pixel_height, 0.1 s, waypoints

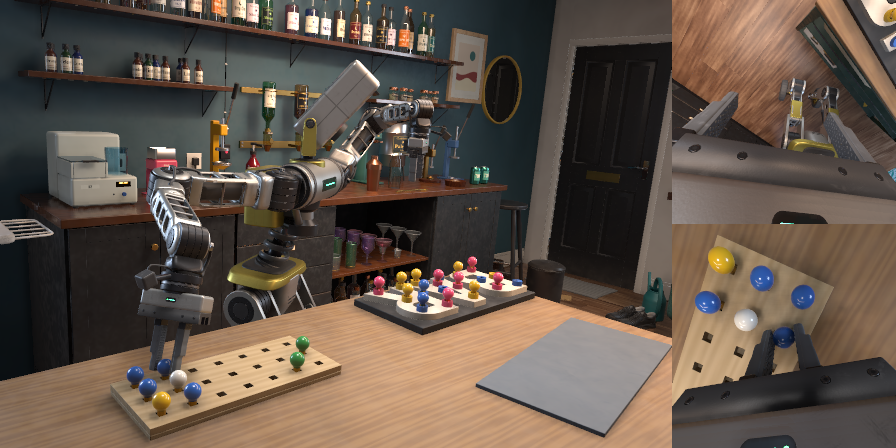R -260 431 862, -9 93 -37, -97 0 22, 26. L 266 190 1772, 0 100 0, -31 0 -95, 110. Base. Camera 473, 1 20 98, 100 -6 0

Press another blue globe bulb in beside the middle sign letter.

R164363043500499500490 L415175284
